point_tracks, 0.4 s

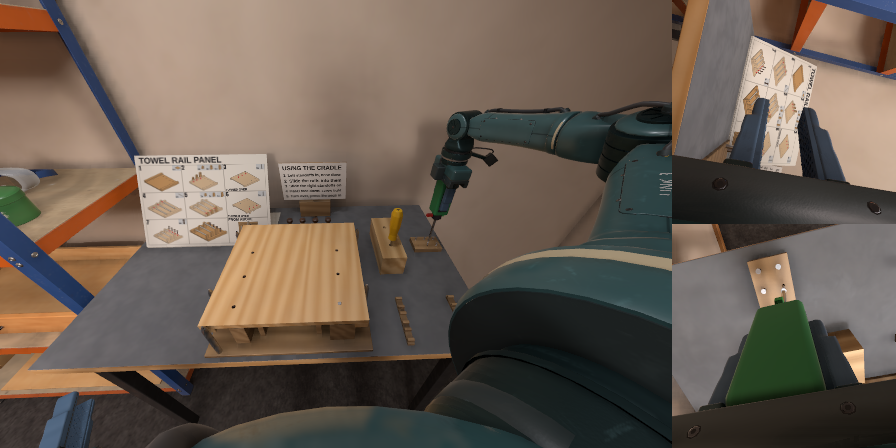R 301 -64 655, 0 80 61, 5 60 -79, 42. L -394 278 343, -51 -52 69, -2 -79 -61, 26. Base. Head -32 38. Camera 541, 0 -79 -62
0: (452.3, 160.9, 0.582)
1: (435.1, 195.4, 0.679)
2: (444.1, 206.7, 0.630)
10: (45.7, 518.7, 0.260)
11: (63.1, 401.9, 0.329)
12: (85.0, 411.0, 0.357)
base: (0.000, 0.000, 0.000)
head: (-0.559, 0.665)

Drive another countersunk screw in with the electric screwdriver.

0: (454.0, 155.6, 0.573)
1: (437.0, 192.2, 0.667)
2: (444.8, 201.5, 0.625)
10: (45.5, 518.9, 0.260)
11: (62.9, 402.1, 0.329)
12: (84.9, 411.2, 0.357)
